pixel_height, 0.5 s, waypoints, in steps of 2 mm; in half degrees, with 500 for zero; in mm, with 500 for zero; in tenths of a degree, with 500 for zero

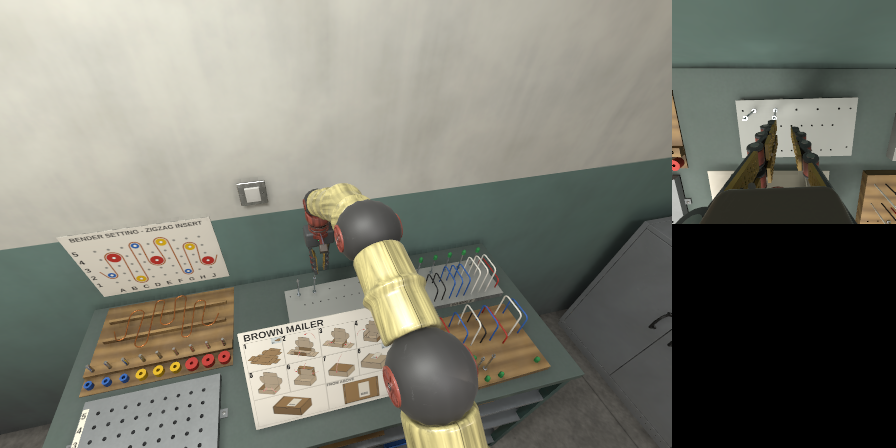R -52 855 731, 0 100 0, 96 0 27, 22. Base. Camera 1897, 0 67 74, 100 0 0

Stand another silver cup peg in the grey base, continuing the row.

R372280526500501500500 B500500500
